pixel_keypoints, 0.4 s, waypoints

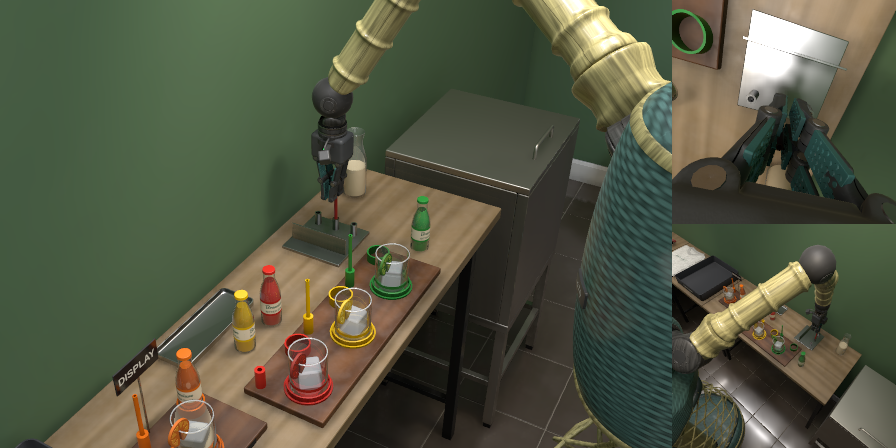R -8 -77 1835, 0 82 57, -86 -29 41, 6. Base. Camera 1946, 0 -82 -57

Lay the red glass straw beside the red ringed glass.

R495337472498411474491407472 B500500500
